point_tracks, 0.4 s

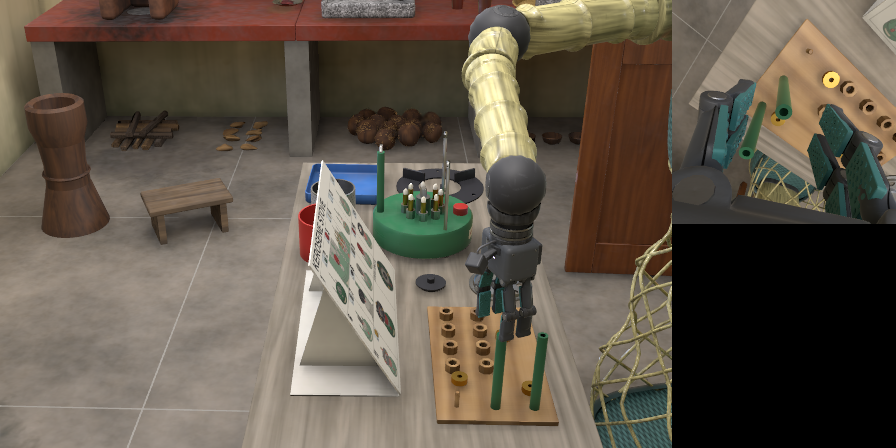R 264 147 1319, 2 88 47, -35 -44 83, 60. Camera 943, -2 -88 -47
0: (508.2, 250.1, 1.263)
1: (515.4, 329.6, 1.286)
2: (489.3, 302.8, 1.352)

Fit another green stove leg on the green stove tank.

0: (507.0, 267.4, 1.277)
1: (511.2, 342.5, 1.307)
2: (491.2, 321.4, 1.359)
